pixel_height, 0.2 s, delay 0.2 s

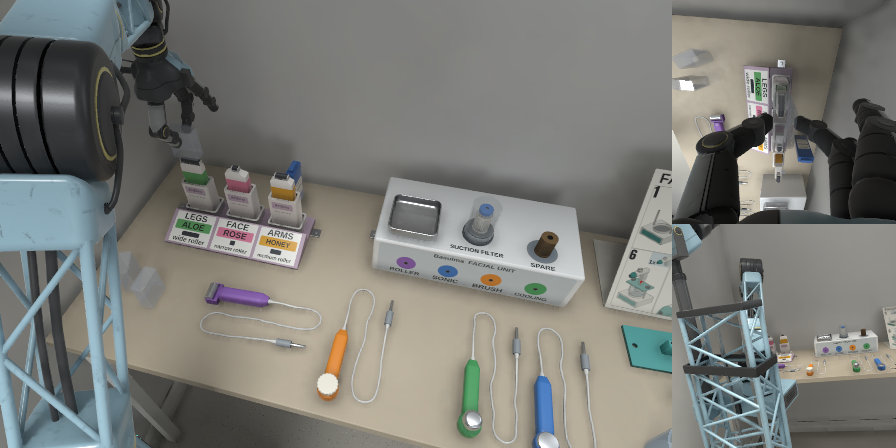R -334 577 766, 1 100 4, 25 -4 97, 24, tips 0 -25 175, 30 98 175, 0 22 178, -30 101 174. Camera 831, 0 75 66, 100 1 0

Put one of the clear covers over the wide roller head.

R181134245500500500485t500508497i500500500m500488496r500500500
